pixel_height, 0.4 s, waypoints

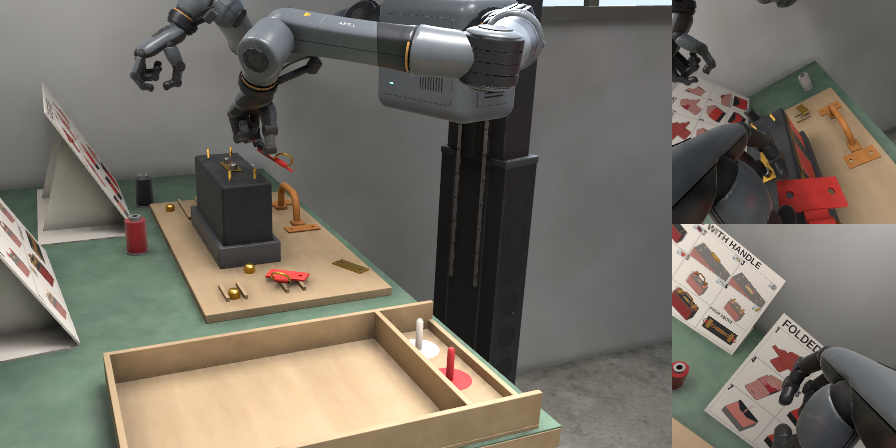R -366 234 1542, 0 100 0, -93 0 -37, 9, tips 17 29 107, 25 64 109, 6 44 75, -13 40 67. L -130 309 1306, 12 99 3, 53 -4 -85, 14, tips 16 -25 108, 26 -66 110, 6 -45 65, -14 -43 57. Base. Camera 519, 0 32 95, 100 -1 0

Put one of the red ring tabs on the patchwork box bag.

R158089286500500500501t500500501i500500500m500500500r500500500 L225158203500502500486t502489496i499512494m500500500r500500499 B500500500
